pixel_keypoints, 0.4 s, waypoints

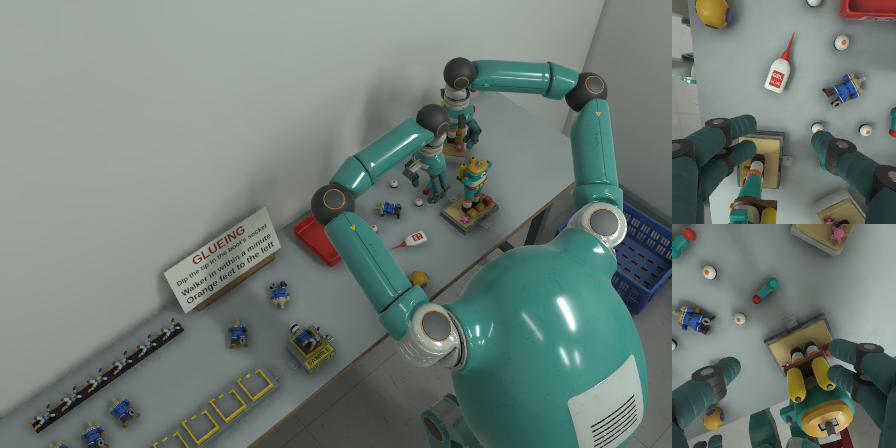R 296 -199 1736, 6 61 79, 95 -28 14, 69, tips 0 -43 143, 12 43 145, -12 43 145. L 219 -86 1682, 3 60 80, -67 -58 47, 44, tips 0 31 146, 12 -30 147, -12 -30 147. Base. Camera 1475, -3 -60 -80

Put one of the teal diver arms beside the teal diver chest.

R606330521587376530617387509t500500500i500500500m500500500 L591397500577435501598458499t500500500i500499500m500500500
